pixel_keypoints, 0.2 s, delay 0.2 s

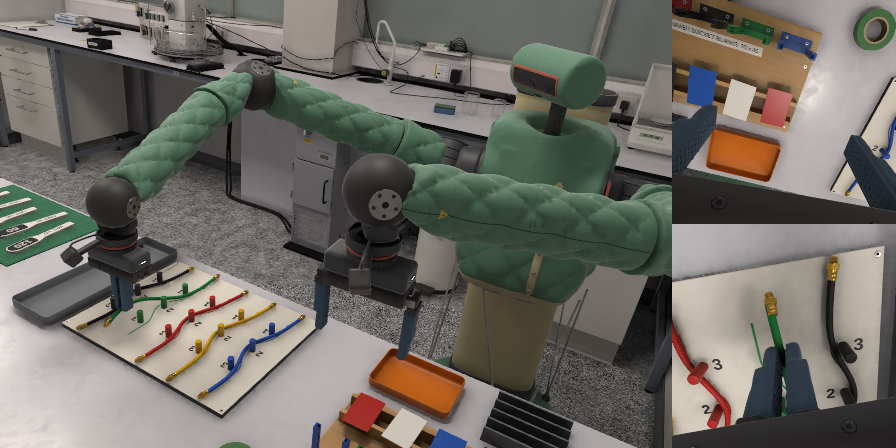R -402 149 1001, -9 90 44, -89 -27 37, 6. L 34 147 710, -8 90 44, -89 -26 37, 110. Camera 653, 8 -90 -44

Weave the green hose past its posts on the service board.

R295559490304644491298637491 L534545500
